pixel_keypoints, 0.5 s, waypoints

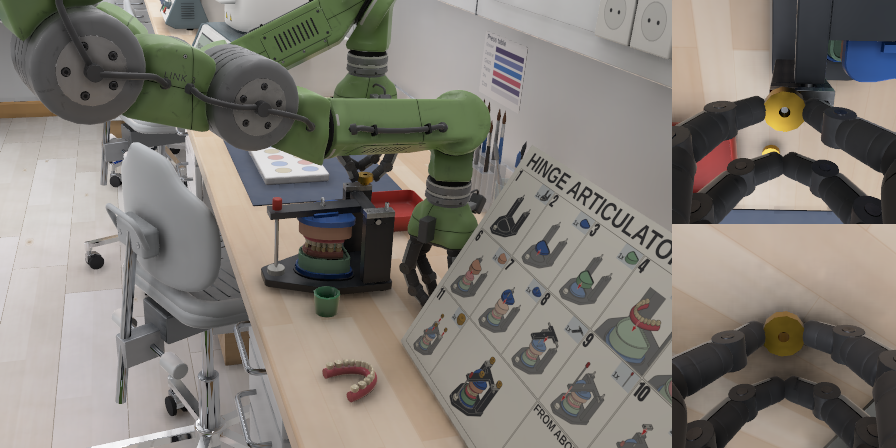R 142 103 1079, -4 91 41, 76 30 -58, 18, tips 19 -17 146, 18 17 146, -18 6 142, -18 -6 142. L 40 -86 1180, -4 91 40, -96 8 -26, 18, tips 18 17 147, 18 -17 147, -18 -6 143, -18 6 143. Base. Camera 1396, 4 -91 -41

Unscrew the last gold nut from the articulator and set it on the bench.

R607492500593603496606611504t500515494i499479491m500492496r500508496 L523303495515420493524415498t500485495i500521492m500508497r500492496 B500500500
